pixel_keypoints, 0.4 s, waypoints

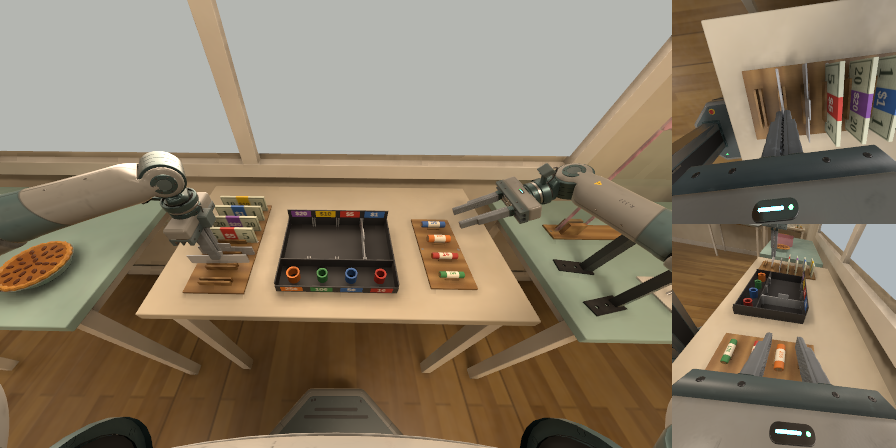R 365 -21 657, -87 33 37, 1 -73 68, 44. L -333 82 619, 0 69 73, -1 -73 69, 2. Base. Head 0 47. Camera 586, 0 -68 -73

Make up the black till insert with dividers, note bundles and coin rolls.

R669466500 L372470427391519433390525442 B500500500
